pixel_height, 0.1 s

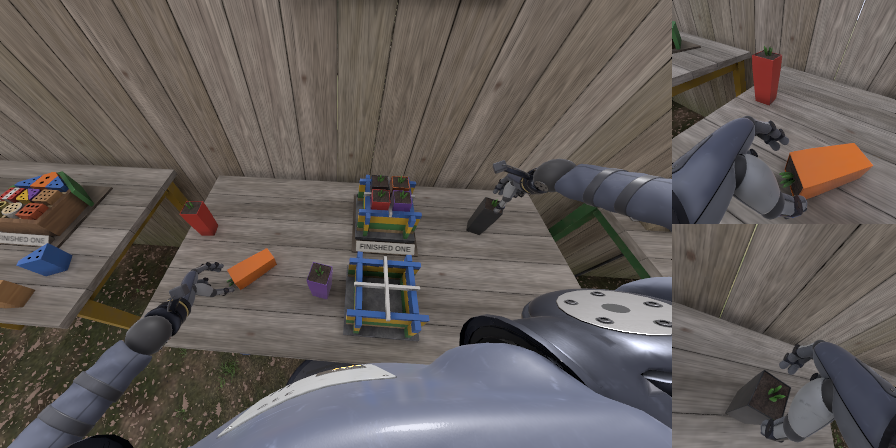R 521 540 478, 0 100 0, 43 0 90, 70, tips 15 5 125, 24 89 126, 7 89 125, -10 40 66, -21 39 60. L -331 630 251, 52 73 43, 63 0 -77, 70, tips 15 -4 124, 24 -89 126, 6 -89 126, -10 -40 66, -21 -39 60. Base. Camera 701, 0 82 58, 100 0 0

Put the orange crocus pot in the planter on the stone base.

R498199160500500500499t500500500i500500500m500500500r500500500l500500500 L224277068499499500501t500500500i500500500m500500500r500500500l500500500 B500500500
